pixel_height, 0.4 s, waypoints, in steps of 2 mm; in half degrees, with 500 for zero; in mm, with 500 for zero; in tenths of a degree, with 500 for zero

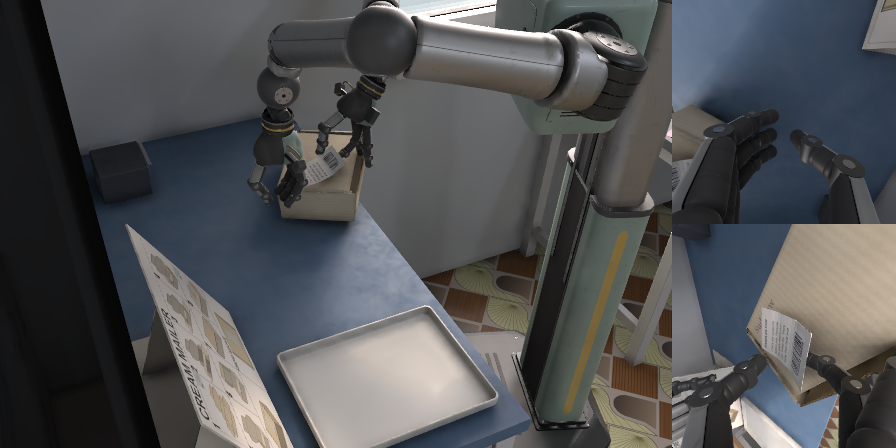R 1 893 1371, -51 81 -30, 66 59 46, 37, tips 0 -28 145, 23 109 123, 0 26 147, -23 103 129. L -103 867 1174, -5 100 -2, -89 -6 -45, 13, tips 0 16 145, 23 -14 146, 0 -15 147, -23 -14 147. Base. Camera 1820, 1 62 78, 100 -1 0

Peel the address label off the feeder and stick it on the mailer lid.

R323153461498482507501t500499500i500495505m500501499r500500500 L277196477500500499501t500500500i500500500m500500500r500500500 B500500500
